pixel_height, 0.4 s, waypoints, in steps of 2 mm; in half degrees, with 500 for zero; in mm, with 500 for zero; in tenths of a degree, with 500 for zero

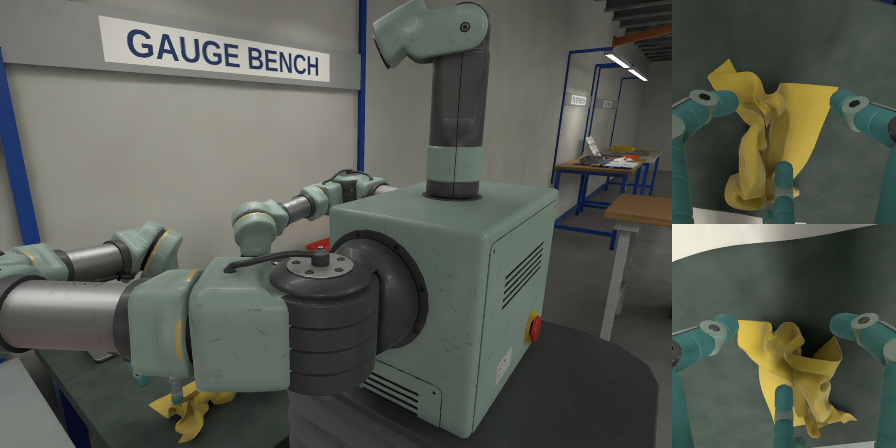R -159 440 740, 0 100 0, 12 0 -99, 82, tips 0 -49 147, 43 24 146, -42 24 147. L -286 440 596, 1 100 0, -100 1 0, 81, tips 0 49 146, 42 -25 146, -42 -24 146. Base. Camera 1372, 0 26 97, 100 0 0

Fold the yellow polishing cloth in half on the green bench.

R256334465500459500501t500500500i499500501m500500500 L168377466500541500501t500500500i500500500m500500500 B500500500
